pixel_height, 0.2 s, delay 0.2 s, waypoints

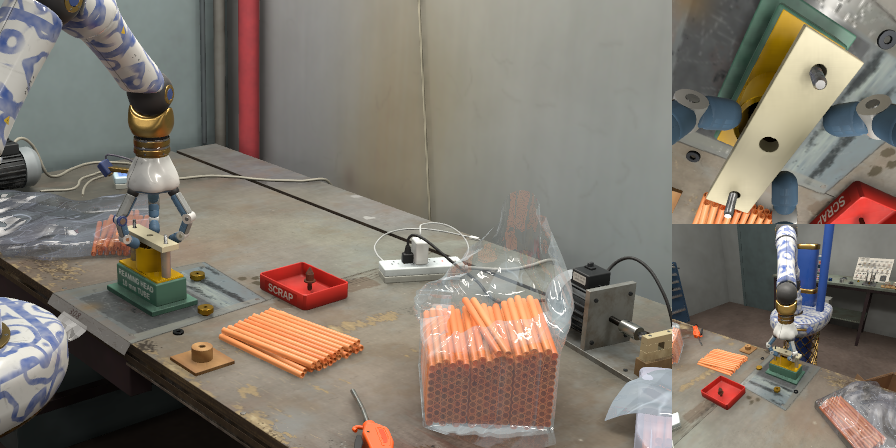R -292 614 1729, 0 100 -1, 77 0 64, 54, tips 0 -37 139, 29 17 136, -29 17 136. Base. Camera 718, 1 32 95, 100 -2 0

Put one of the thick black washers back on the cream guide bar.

R156227134500484500499t500502497i500501500m500501500 B500500500
